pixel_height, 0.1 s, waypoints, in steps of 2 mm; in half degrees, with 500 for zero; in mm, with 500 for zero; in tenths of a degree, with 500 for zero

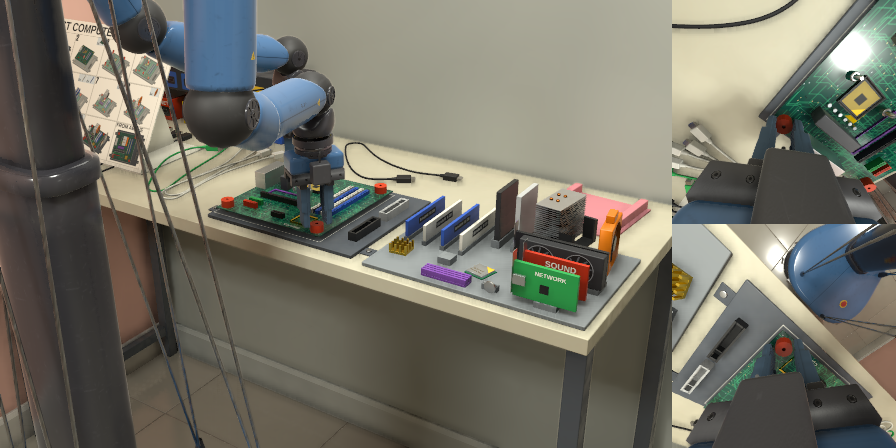R -51 624 1397, 0 100 0, -95 0 -32, 29. L -103 629 1689, 0 100 0, -10 0 -100, 23. Base. Camera 1489, -1 42 91, 100 3 0

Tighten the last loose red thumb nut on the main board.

R315216432500393500500 L293161430500593500493 B500500500
